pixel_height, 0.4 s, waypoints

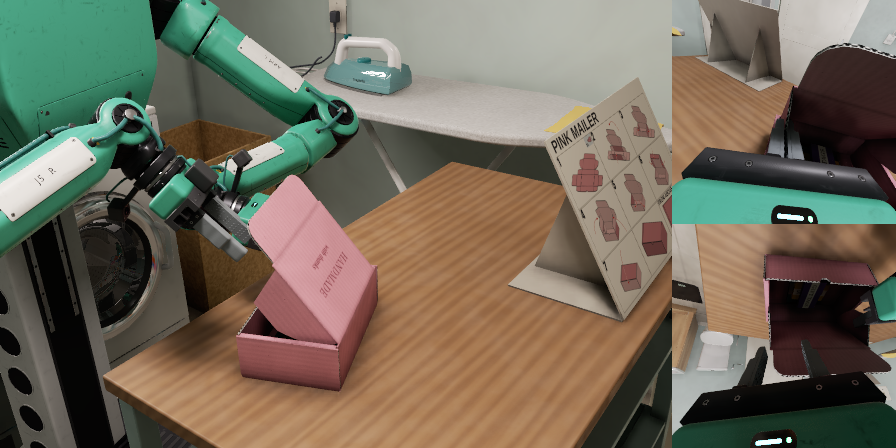R -147 430 833, 68 73 -8, 4 8 100, 50. L -55 510 995, 95 24 -20, -19 -7 -98, 2. Base. Camera 633, -2 44 90, 100 5 0

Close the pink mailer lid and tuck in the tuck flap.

R238219234490471517500 L315237120501500502498 B500500500
